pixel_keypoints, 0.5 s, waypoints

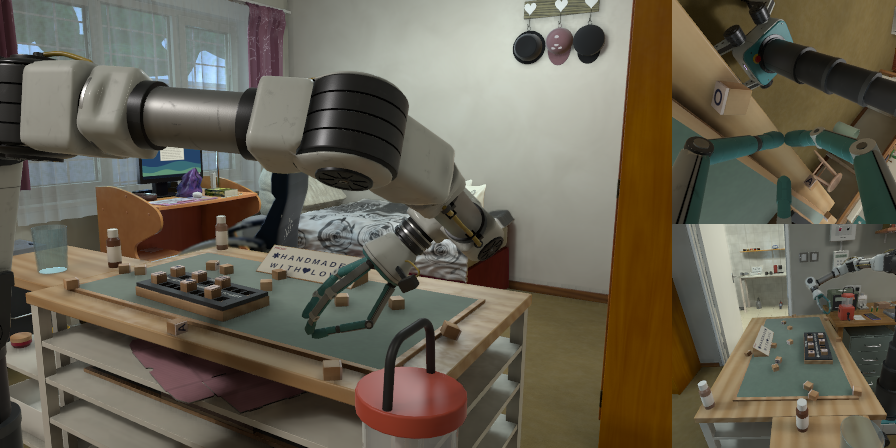R -35 170 907, -71 69 13, -69 -72 3, 26, tips 0 -6 199, 6 4 200, -39 22 200. Base. Camera 398, 0 -99 -17

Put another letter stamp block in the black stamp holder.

R560612447511707431494676445t500500500i500500500m500500500
